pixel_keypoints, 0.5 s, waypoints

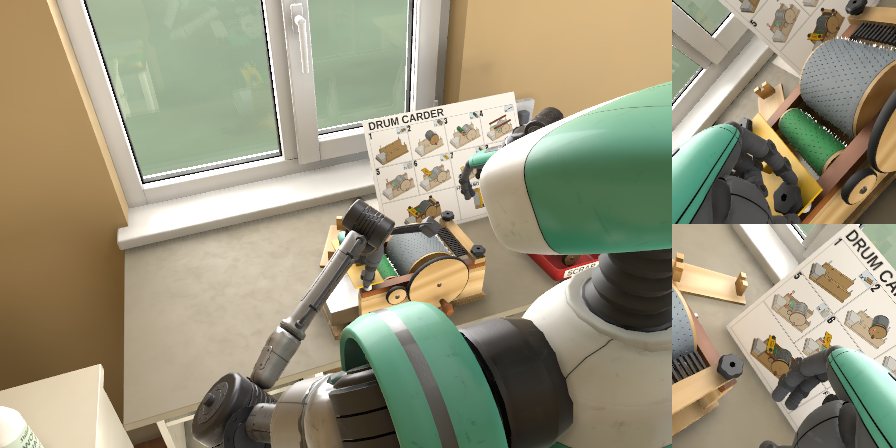R 316 -59 1135, 6 81 58, -69 -39 61, 36, tips 15 22 125, 24 72 125, 6 73 125, -10 40 66, -21 39 60. L 63 95 985, 2 81 59, 6 59 -81, 11, tips 9 -28 125, 22 -63 125, 6 -44 70, -10 -42 62, -21 -40 56. Base. Camera 1655, -5 -80 -59

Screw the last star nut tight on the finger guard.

R648385500654466498630451502t500500500i500500500m501500500r500500500l500500500 L533497501532579503531566498t491498499i510500500m500500499r500500500l501500499 B500500500
